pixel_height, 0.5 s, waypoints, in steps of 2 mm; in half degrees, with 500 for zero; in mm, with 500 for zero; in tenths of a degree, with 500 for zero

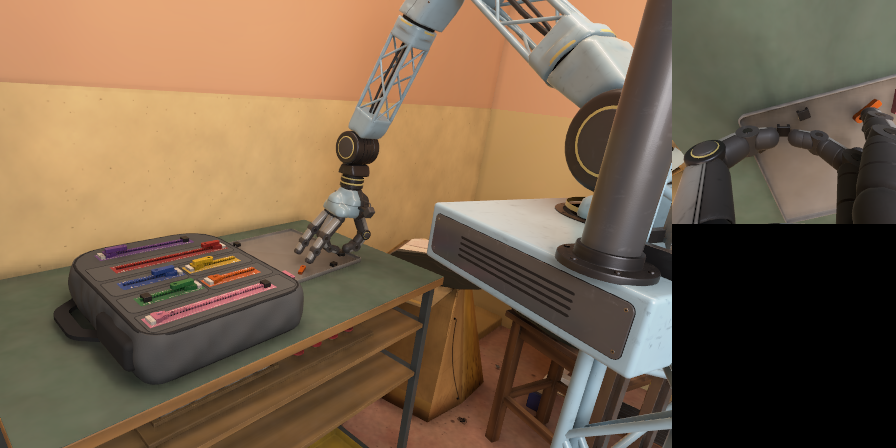R 52 431 1112, -6 100 -2, -87 -6 -50, 10, tips 0 -18 158, 30 106 171, 0 15 160, -30 107 170. Base. Camera 1184, 3 30 95, 100 -9 0

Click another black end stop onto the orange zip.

R336217428500516501490t500503499i500500500m500496498r500498501 B500500500
